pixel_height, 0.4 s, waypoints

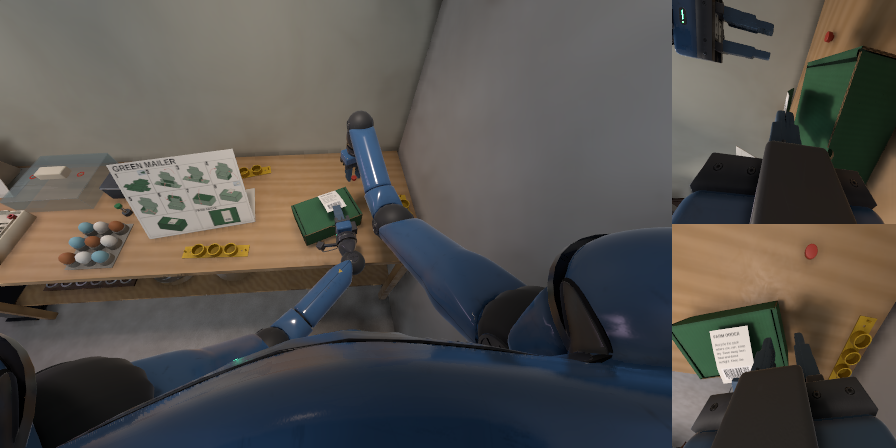R 65 631 609, -3 100 5, 91 1 42, 30. L 4 673 480, -22 10 97, 4 99 -9, 0. Base. Camera 809, 0 85 53, 100 0 0

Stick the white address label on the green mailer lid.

R332183167500500500500 L336214100499500499499 B500500500
